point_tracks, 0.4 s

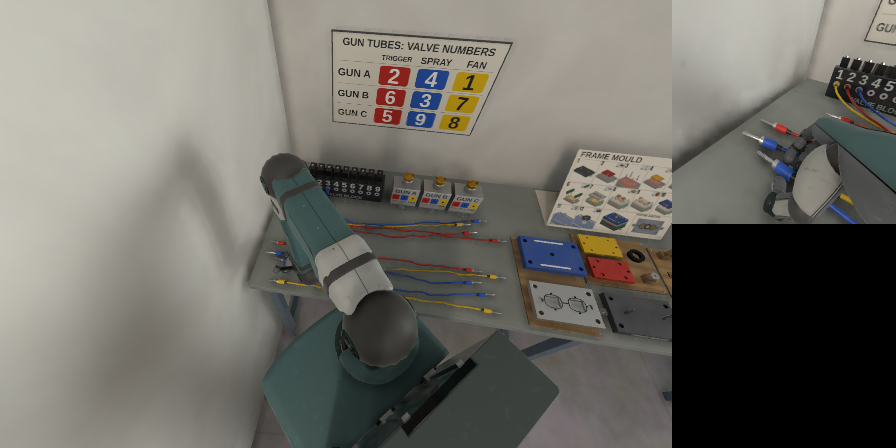R -188 141 1067, -51 46 72, 7 -82 57, 12, tips 17 28 106, 17 66 108, 6 43 74. Base. Head -37 55. Camera 953, 0 -57 -82
0: (297.8, 248.3, 0.980)
1: (283.4, 265.0, 1.058)
2: (284.9, 257.3, 1.076)
3: (0.017, 0.028, 0.106)
4: (0.017, 0.066, 0.108)
5: (0.006, 0.043, 0.074)
base: (0.000, 0.000, 0.000)
head: (-0.638, 0.961)

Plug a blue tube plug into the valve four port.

0: (297.9, 248.4, 0.981)
1: (283.6, 264.3, 1.060)
2: (284.7, 258.5, 1.074)
3: (0.018, 0.033, 0.106)
4: (0.018, 0.060, 0.108)
